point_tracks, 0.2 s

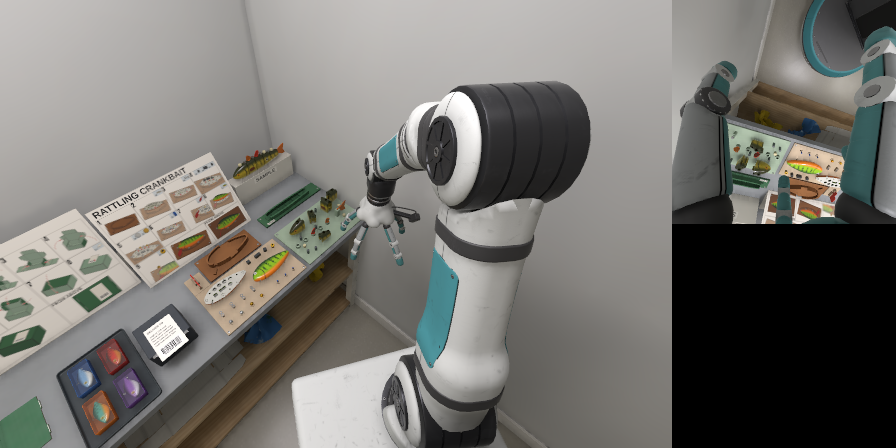R 107 34 839, 0 66 76, -97 19 -16, 158, tips 0 -90 147, 112 -36 129, 53 73 147, -53 73 147, -112 -36 129. Base. Camera 885, 0 -65 -76
0: (376.2, 205.8, 0.748)
1: (400.5, 229.0, 0.853)
2: (342.1, 240.8, 0.825)
3: (0.000, -0.090, 0.147)
4: (0.112, -0.036, 0.129)
5: (0.053, 0.073, 0.147)
6: (-0.053, 0.073, 0.147)
7: (-0.112, -0.036, 0.129)
base: (0.000, 0.000, 0.000)

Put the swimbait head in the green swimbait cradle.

0: (376.3, 206.2, 0.746)
1: (400.6, 229.4, 0.851)
2: (342.0, 241.3, 0.822)
4: (0.112, -0.037, 0.129)
7: (-0.112, -0.037, 0.129)
base: (0.007, -0.003, 0.011)
